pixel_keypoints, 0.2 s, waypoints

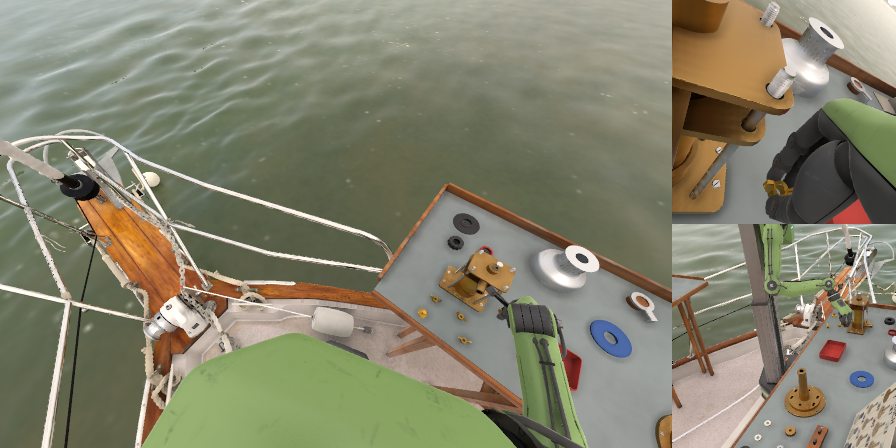R 498 265 660, 1 56 83, 91 -35 22, 9, tips 15 32 124, 24 55 125, 7 57 126, -10 42 58. Base. Camera 772, 0 -55 -83

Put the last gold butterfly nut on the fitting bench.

R680630572652645563656640562t501508498i499494498m500498499r500501498
